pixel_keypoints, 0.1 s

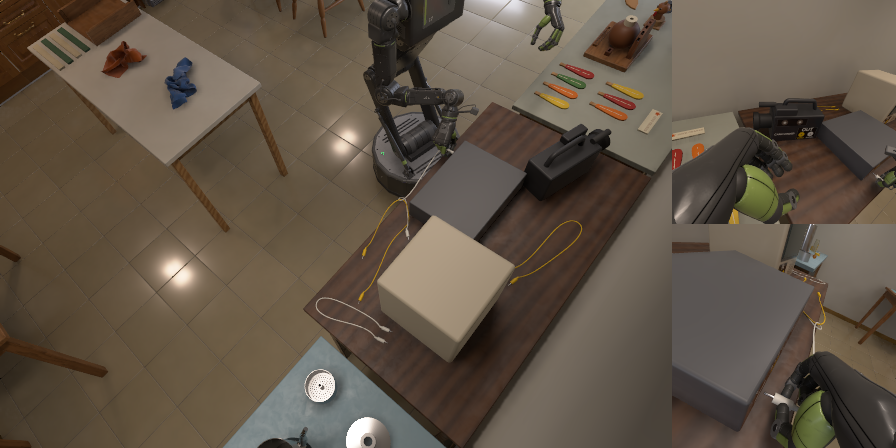R 466 -289 1777, 35 61 71, -63 71 -30, 1, tips 18 35 106, 19 55 108, 6 46 62, -10 44 55, -22 42 51. L 764 -680 1644, -48 73 49, -57 -68 46, 23, tips 15 -28 124, 21 -65 126, 4 -66 126, -13 -66 121, -27 -68 109. Base. Camera 1501, -14 -48 -87

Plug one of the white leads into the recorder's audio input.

R608361499613393498613395500t502513493i503487491m500500499r500500500l500500499 L723185500694226502705236498t500500500i500500500m500500500r500500500l500500500
